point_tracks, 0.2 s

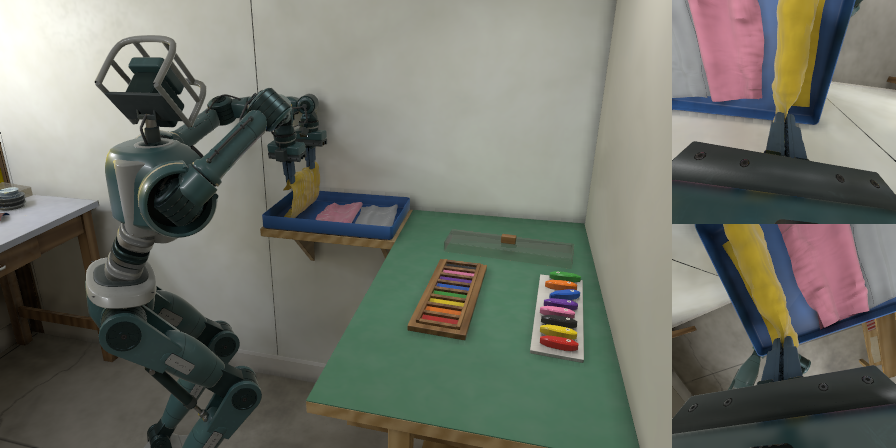R -144 -142 1765, 8 87 49, 90 15 -41, 2. L -87 -203 1924, 3 93 36, -91 -12 38, 2. Base. Camera 658, -3 -93 -36
0: (284.9, 142.4, 1.707)
1: (286.4, 177.7, 1.770)
2: (292.5, 178.6, 1.761)
10: (308.1, 129.6, 1.881)
11: (306.7, 163.9, 1.929)
12: (312.5, 164.4, 1.920)
base: (0.000, 0.000, 0.000)

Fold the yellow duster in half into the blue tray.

0: (287.5, 145.8, 1.708)
1: (289.3, 181.1, 1.770)
2: (294.8, 181.8, 1.762)
10: (310.6, 132.8, 1.882)
11: (308.8, 167.0, 1.930)
12: (315.4, 167.6, 1.921)
